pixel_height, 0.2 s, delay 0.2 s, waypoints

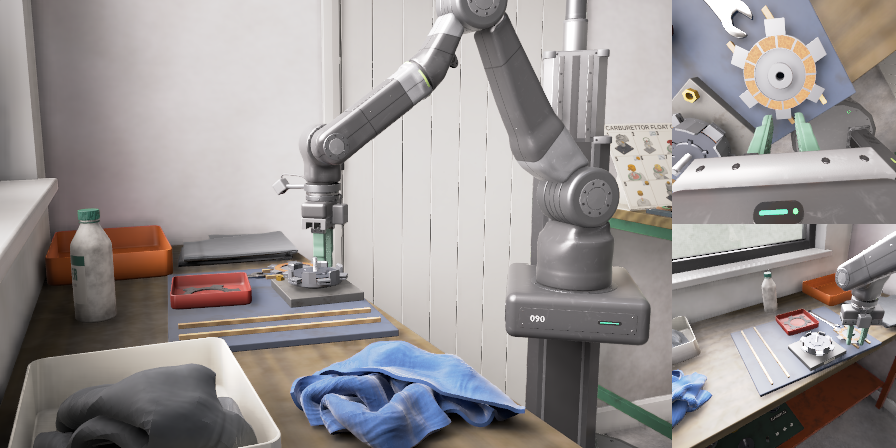R -27 277 1236, 0 100 0, 30 0 95, 28. Camera 312, 0 16 99, 100 1 0

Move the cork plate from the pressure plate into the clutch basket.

R323263032500499500472
